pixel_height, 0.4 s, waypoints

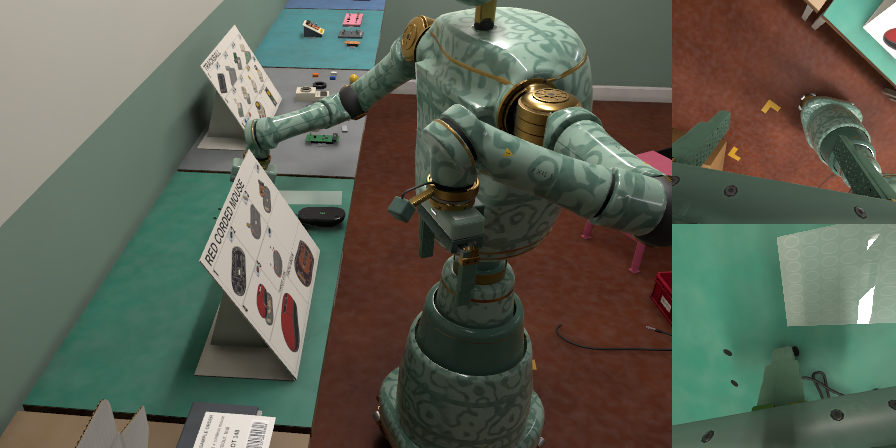R -239 889 1502, -25 97 0, 96 25 7, 0. L 152 576 781, 0 100 0, -31 0 95, 110. Base. Camera 903, 0 53 85, 100 1 0

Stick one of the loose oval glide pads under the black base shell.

R254205011501511499500 L443271327 B500500500
